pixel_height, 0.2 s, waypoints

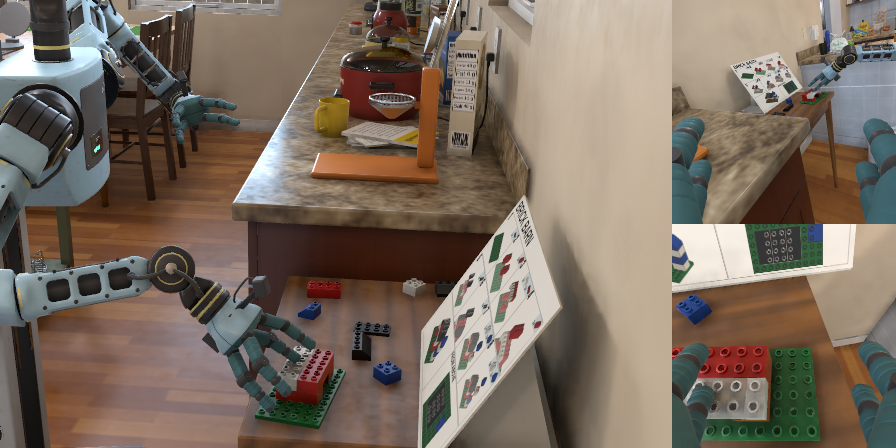R -52 615 1052, 76 63 -16, -24 4 -97, 109, tips 18 -63 131, 19 62 131, -19 63 131, -19 -65 130. L -277 440 1822, 48 7 -88, -86 21 -46, 112, tips 19 66 131, 19 -66 131, -19 -66 131, -19 66 131. Base. Camera 682, 1 35 94, 100 -3 0

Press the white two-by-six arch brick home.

R288381051496500503499t500500500i500500500m500499500r500503501 L205122242500500501500 B500500500
